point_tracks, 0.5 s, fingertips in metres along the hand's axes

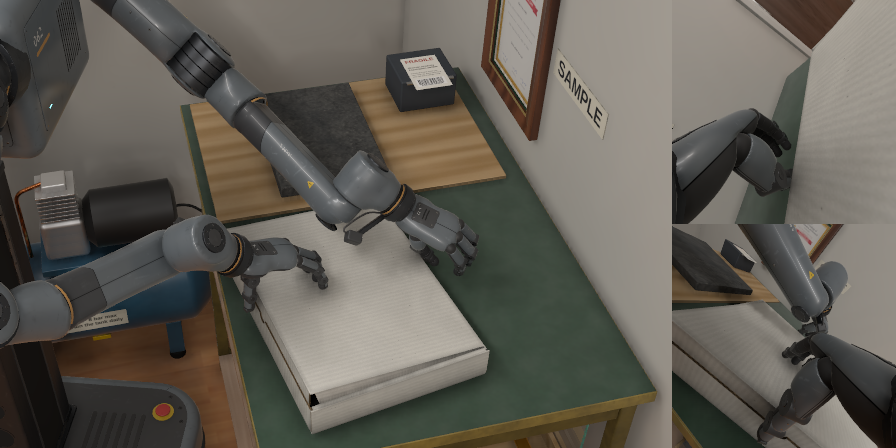R -88 102 1627, 15 68 72, 85 -45 25, 96, tips 17 -11 122, 29 104 124, 6 106 125, -18 105 121. L 187 64 1718, 30 54 79, -87 -18 45, 30, tips 18 -24 123, 26 -70 125, 6 -70 125, -15 -70 121. Camera 2077, 0 -75 -67
0: (265.0, 236.2, 1.541)
1: (248.3, 303.4, 1.613)
2: (311.0, 269.4, 1.642)
3 thumb: (0.017, -0.011, 0.122)
4 index: (0.029, 0.104, 0.124)
5 middle: (0.006, 0.106, 0.125)
6 ring: (-0.018, 0.105, 0.121)
10: (429.5, 222.8, 1.623)
11: (431.8, 258.0, 1.729)
12: (458.8, 263.9, 1.707)
13 thumb: (0.018, -0.024, 0.123)
14 index: (0.026, -0.070, 0.125)
15 middle: (0.006, -0.070, 0.125)
16 ring: (-0.015, -0.070, 0.121)

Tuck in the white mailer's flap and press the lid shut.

0: (265.6, 243.9, 1.552)
1: (248.5, 310.4, 1.623)
2: (311.0, 276.8, 1.653)
3 thumb: (0.017, -0.012, 0.123)
4 index: (0.029, 0.105, 0.125)
5 middle: (0.006, 0.105, 0.124)
6 ring: (-0.018, 0.106, 0.121)
10: (436.5, 206.6, 1.605)
11: (438.4, 243.0, 1.711)
12: (466.1, 248.8, 1.688)
13 thumb: (0.017, -0.024, 0.123)
14 index: (0.025, -0.070, 0.125)
